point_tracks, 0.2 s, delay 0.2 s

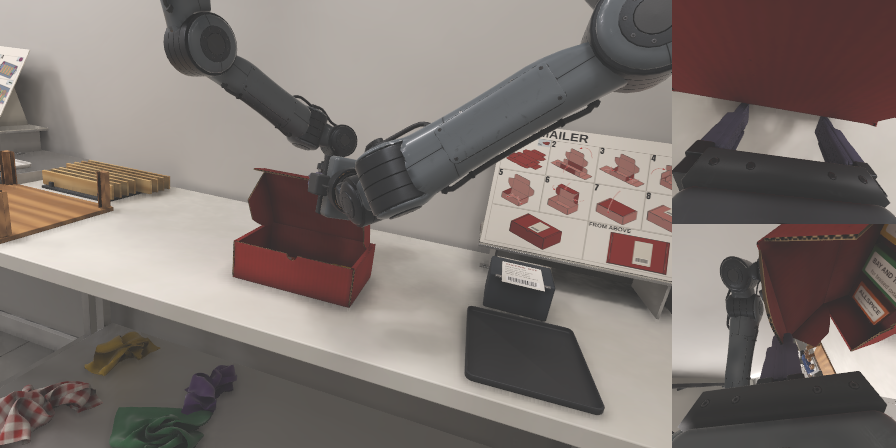R -32 -77 794, -39 -19 90, -18 97 13, 2. L -38 19 993, -20 98 1, -94 -20 27, 94. Base. Camera 398, 11 -95 -31
0: (344.0, 188.3, 0.686)
1: (318.1, 174.0, 0.793)
2: (315.9, 186.3, 0.796)
10: (329.2, 179.1, 0.992)
11: (295.1, 226.3, 1.008)
12: (342.2, 236.6, 0.978)
base: (0.000, 0.000, 0.000)

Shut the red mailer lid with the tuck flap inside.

0: (335.4, 243.9, 0.705)
1: (312.0, 200.6, 0.791)
2: (312.3, 209.9, 0.802)
10: (329.1, 179.2, 0.991)
11: (295.0, 226.3, 1.008)
12: (342.0, 236.7, 0.977)
